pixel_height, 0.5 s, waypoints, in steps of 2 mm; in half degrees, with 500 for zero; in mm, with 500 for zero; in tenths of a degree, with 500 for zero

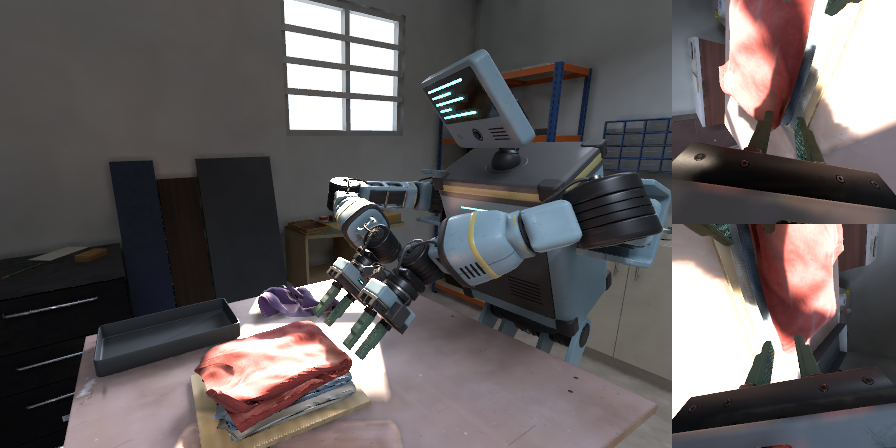R -32 362 694, -65 66 -37, -58 -75 -32, 30. L 31 370 583, -65 68 -35, 59 74 33, 30. Base. Camera 1330, 0 22 98, 100 2 0

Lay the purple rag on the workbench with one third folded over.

R337292505504504487502 L371322502505499491500 B500500500
